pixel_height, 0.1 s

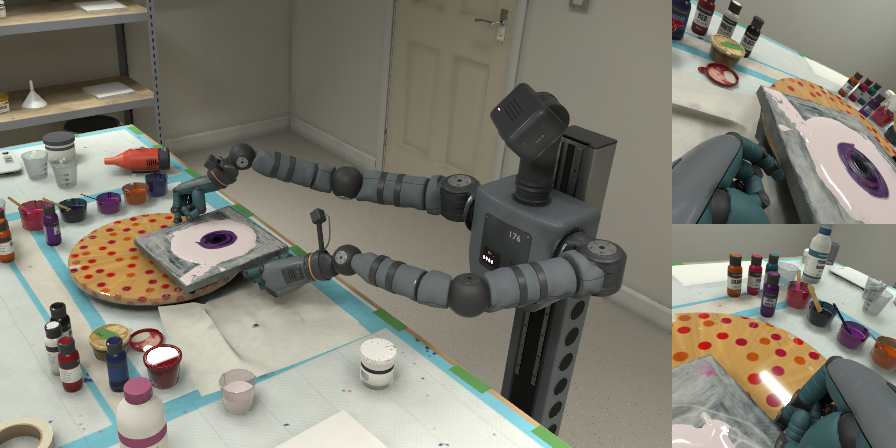R -338 804 1513, -22 91 -36, -91 -6 41, 0, tips 21 44 80, 17 51 126, 6 43 75, -10 40 66, -22 39 60. L -131 807 1340, -47 40 79, 82 -15 56, 40, tips 14 -8 124, 15 -83 125, 6 -44 74, -10 -40 66, -22 -39 60. Camera 873, 2 46 89, 100 -4 0

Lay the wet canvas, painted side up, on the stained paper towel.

R181221081500499500500t500500500i502487495m500500500r500500500l500500500 L261261078500499500493t508493500m500500500r500500500l500500500
